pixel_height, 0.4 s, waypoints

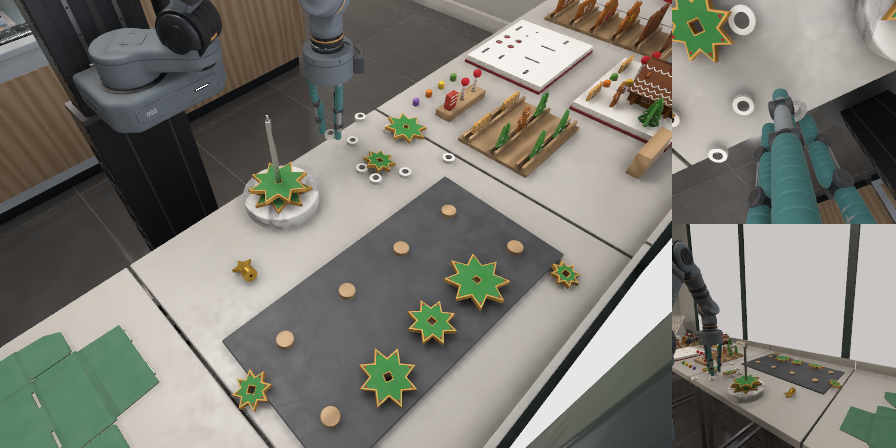R -30 658 831, 1 100 0, -52 0 -86, 31. Base. Camera 725, -3 77 64, 100 3 0

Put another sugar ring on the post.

R305102187500500501496 B500500500
